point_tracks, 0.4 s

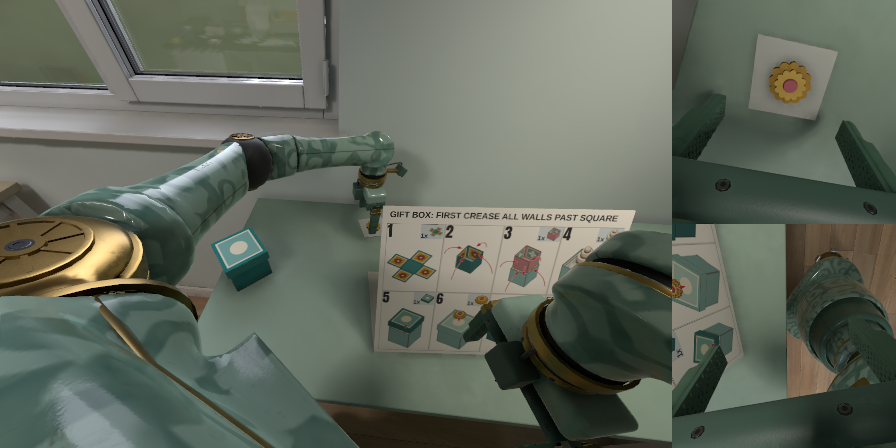R 197 196 306, 0 70 71, 11 71 -70, 110. L 90 -23 721, 0 70 72, 17 71 -69, 99. Base. Head 41 46. Camera 1352, 0 -70 -72
0: (559.7, 350.8, 0.220)
1: (470.9, 330.6, 0.351)
2: (532.3, 456.5, 0.261)
10: (370.7, 180.7, 0.636)
11: (372.1, 230.2, 0.680)
12: (361.5, 201.6, 0.762)
base: (0.000, 0.000, 0.000)
head: (0.721, 0.799)

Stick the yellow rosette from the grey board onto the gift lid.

0: (559.8, 350.8, 0.220)
1: (471.0, 330.6, 0.351)
2: (532.3, 456.4, 0.261)
10: (376.6, 189.8, 0.659)
11: (376.2, 232.2, 0.717)
12: (368.4, 212.7, 0.773)
base: (0.000, 0.000, -0.001)
